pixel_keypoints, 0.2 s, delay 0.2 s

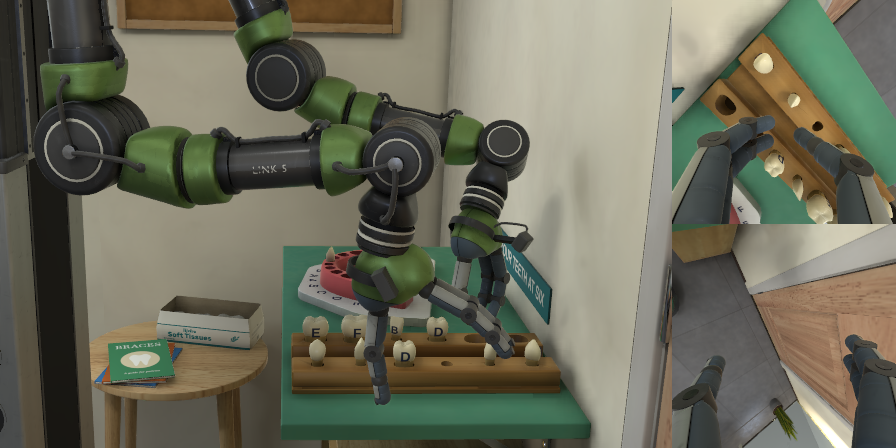R 113 155 1000, 47 87 13, 86 -42 -30, 126, tips 0 -75 146, 12 74 147, -12 74 147. L 208 126 1351, 6 97 25, -68 23 -70, 20, tips 0 19 145, 12 -18 147, -12 -18 147. Base. Camera 581, 2 -96 -27

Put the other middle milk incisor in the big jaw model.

R552568500544747500663673500i500500500m500500500 L651524480642651481664639480t500500500i500501500m500499500 B500500500
